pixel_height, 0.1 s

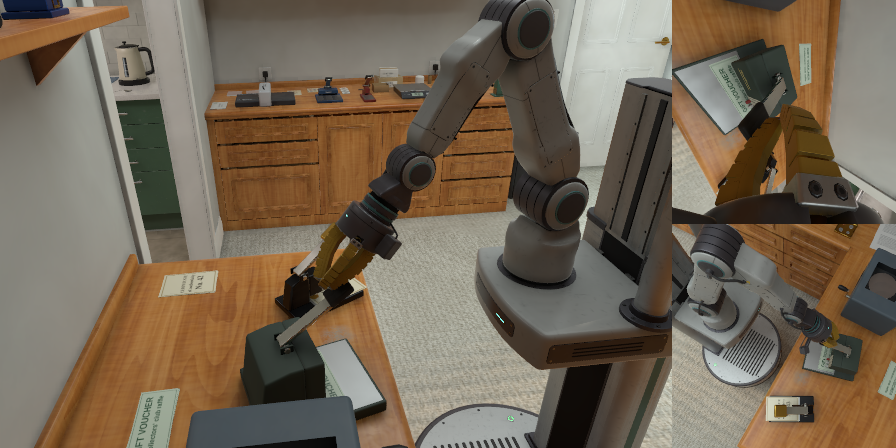R -30 479 701, -60 77 -22, -72 -64 -27, 1. Camera 610, -1 46 89, 100 2 0

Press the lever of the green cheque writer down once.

R328287116500500500502
